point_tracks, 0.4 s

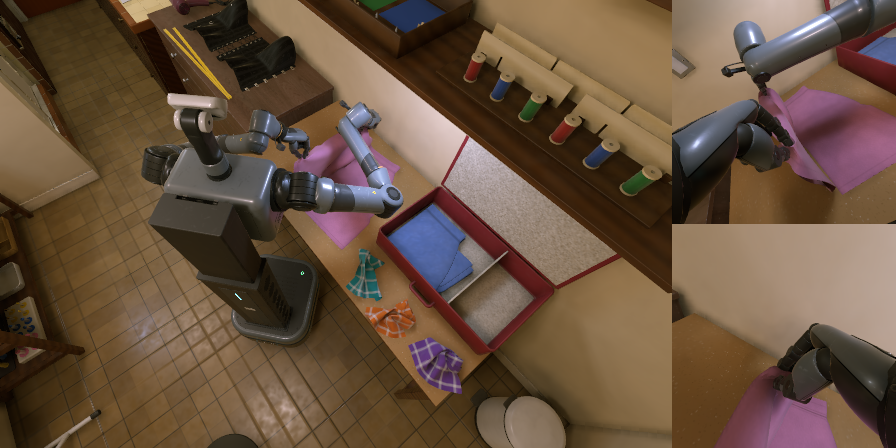R 122 -418 1402, -17 28 95, 76 -58 30, 0, tips 17 32 123, 24 48 124, 6 48 122, -14 43 56. L -130 -254 1210, 4 55 83, -79 53 -31, 0, tips 13 -43 122, 24 -54 124, 6 -45 63, -14 -42 57. Base. Camera 1218, 0 -47 -88
0: (370.9, 109.0, 1.289)
1: (361.6, 127.2, 1.399)
2: (365.0, 124.9, 1.405)
3: (0.017, 0.032, 0.123)
4: (0.024, 0.048, 0.124)
5: (0.006, 0.048, 0.122)
6: (-0.014, 0.043, 0.056)
10: (295.3, 128.9, 1.110)
11: (297.8, 155.8, 1.206)
12: (302.2, 153.3, 1.213)
13: (0.013, -0.043, 0.122)
14: (0.024, -0.054, 0.124)
15: (0.006, -0.045, 0.063)
16: (-0.014, -0.042, 0.057)
base: (0.000, 0.000, 0.000)

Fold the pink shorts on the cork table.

0: (370.8, 108.9, 1.288)
1: (361.5, 127.1, 1.398)
2: (364.9, 124.8, 1.404)
3: (0.020, 0.063, 0.109)
4: (0.022, 0.030, 0.115)
5: (0.006, 0.038, 0.116)
6: (-0.013, 0.042, 0.057)
10: (295.2, 128.8, 1.110)
11: (297.7, 155.7, 1.206)
12: (302.1, 153.2, 1.212)
13: (0.018, -0.056, 0.117)
14: (0.023, -0.040, 0.117)
16: (-0.013, -0.042, 0.057)
